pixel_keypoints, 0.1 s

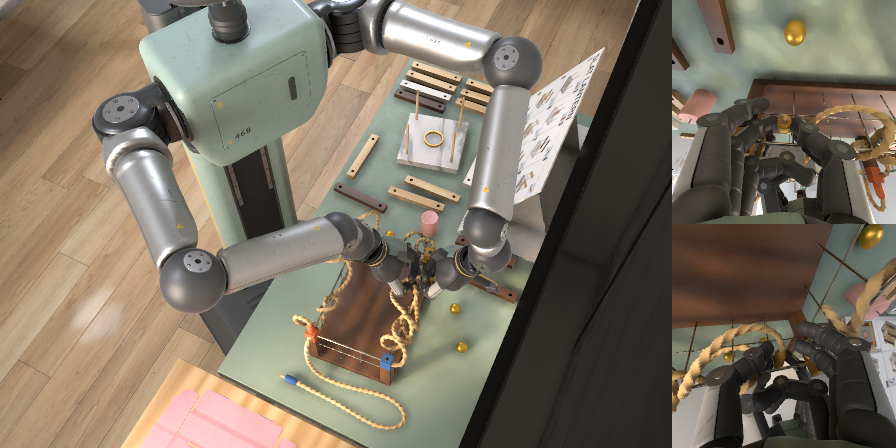R 160 104 1512, 54 32 77, 14 -94 30, 23, tips 0 -21 145, 23 24 146, 0 19 147, -23 -21 97. L 197 116 1504, -34 28 90, -45 79 -42, 11, tips 0 15 145, 23 -25 146, 0 -14 147, -23 22 97. Base. Camera 1442, -6 -52 -85

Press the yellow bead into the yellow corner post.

R541539485568582486572548487t500500500i500500500m500500499r500500501 L622560500592586501595575498t500494498i500500500m500509497r500500501 B500500500
